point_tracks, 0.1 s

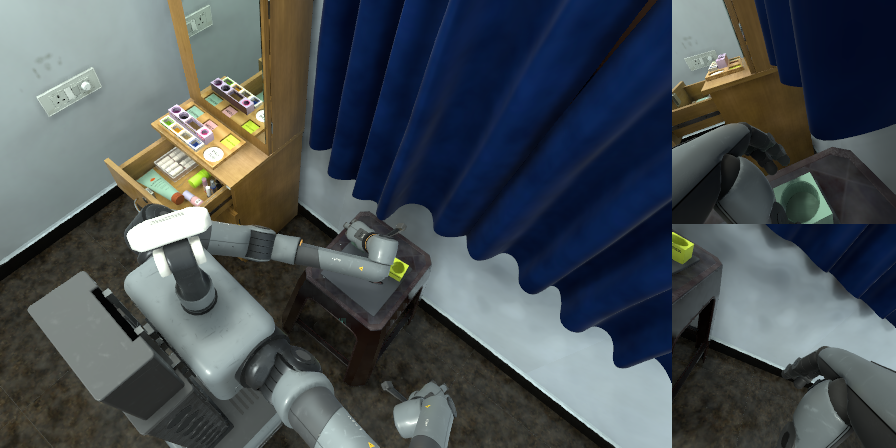R 227 478 1188, -12 50 86, 84 -41 35, 96, tips 17 -13 122, 29 106 123, 6 107 125, -18 107 121. L 90 39 1422, 14 23 96, 77 59 -26, 67, tips 17 -5 123, 27 -88 125, 6 -89 125, -13 -41 66. Base. Camera 1365, 11 -50 -86
0: (431.8, 390.8, 1.085)
1: (401.6, 410.2, 1.167)
2: (434.5, 386.7, 1.208)
3: (0.017, -0.013, 0.122)
4: (0.029, 0.106, 0.123)
5: (0.006, 0.107, 0.125)
6: (-0.018, 0.107, 0.121)
10: (359.3, 226.7, 1.307)
11: (373.1, 242.8, 1.411)
12: (352.3, 227.0, 1.433)
13: (0.017, -0.005, 0.123)
14: (0.027, -0.088, 0.125)
15: (0.006, -0.089, 0.125)
16: (-0.013, -0.041, 0.066)
base: (0.000, 0.000, 0.000)

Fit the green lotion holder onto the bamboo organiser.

0: (431.7, 390.7, 1.085)
1: (401.5, 410.2, 1.167)
2: (434.4, 386.6, 1.208)
10: (359.3, 227.2, 1.313)
11: (372.6, 243.4, 1.417)
12: (351.9, 227.5, 1.439)
